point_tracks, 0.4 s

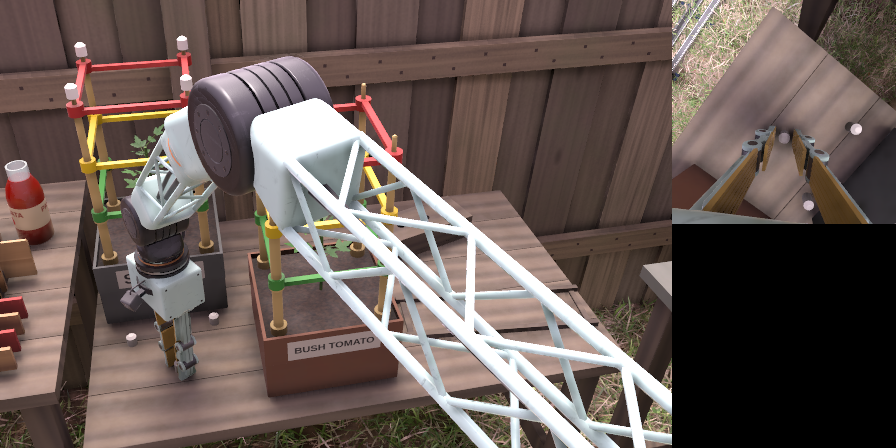R -299 260 1304, -1 82 58, -68 -43 59, 34. Base. Camera 1000, 1 -81 -58
0: (170.7, 312.7, 1.234)
1: (186.3, 367.0, 1.288)
2: (170.9, 351.5, 1.320)
base: (0.000, 0.000, 0.000)

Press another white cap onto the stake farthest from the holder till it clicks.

0: (170.6, 312.2, 1.233)
1: (181.1, 361.5, 1.297)
2: (175.4, 355.7, 1.309)
